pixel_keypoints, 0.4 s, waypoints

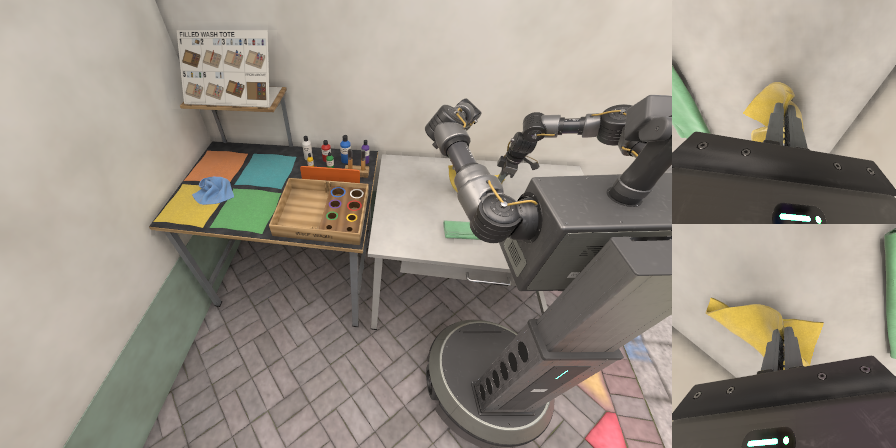R 718 -194 1420, -3 57 82, -37 76 -54, 4. L 533 -260 1449, 22 63 75, 24 -77 58, 4. Base. Camera 1855, -6 -67 -74

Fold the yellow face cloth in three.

R680377472667409470667411475 L621366474618399474618402479 B500500500
